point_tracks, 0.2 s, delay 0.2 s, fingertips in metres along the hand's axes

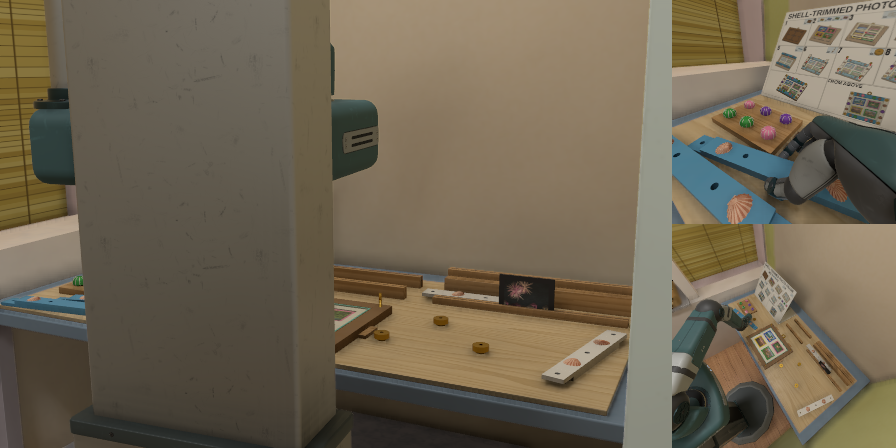R -398 147 1539, -59 75 29, 22 -19 96, 17, tips 16 24 124, 15 67 125, 7 44 67. Base. Camera 1259, -1 -98 -19
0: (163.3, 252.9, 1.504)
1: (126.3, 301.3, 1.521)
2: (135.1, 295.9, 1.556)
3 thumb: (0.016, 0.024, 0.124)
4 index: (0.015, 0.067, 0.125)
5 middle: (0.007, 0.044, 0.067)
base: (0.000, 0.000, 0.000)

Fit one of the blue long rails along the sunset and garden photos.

0: (165.1, 237.8, 1.494)
1: (129.7, 285.9, 1.518)
2: (135.0, 282.8, 1.539)
3 thumb: (0.016, 0.036, 0.121)
4 index: (0.017, 0.055, 0.122)
5 middle: (0.007, 0.044, 0.064)
